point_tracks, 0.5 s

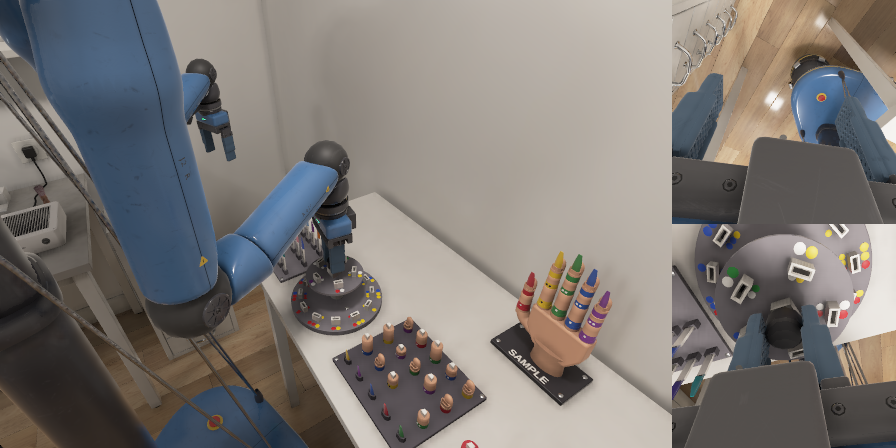R -4 76 797, 5 81 58, 36 53 -77, 29. L -345 -216 1157, 5 81 58, 76 35 -55, 94. Base. Camera 634, -5 -81 -58
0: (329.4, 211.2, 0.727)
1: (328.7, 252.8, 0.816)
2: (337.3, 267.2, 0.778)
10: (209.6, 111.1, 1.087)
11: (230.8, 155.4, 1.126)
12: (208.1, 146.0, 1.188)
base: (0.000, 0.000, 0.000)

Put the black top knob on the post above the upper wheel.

0: (329.4, 212.2, 0.729)
1: (336.5, 258.1, 0.804)
2: (329.4, 263.3, 0.792)
10: (209.8, 111.1, 1.087)
11: (231.0, 155.4, 1.126)
12: (208.3, 146.0, 1.189)
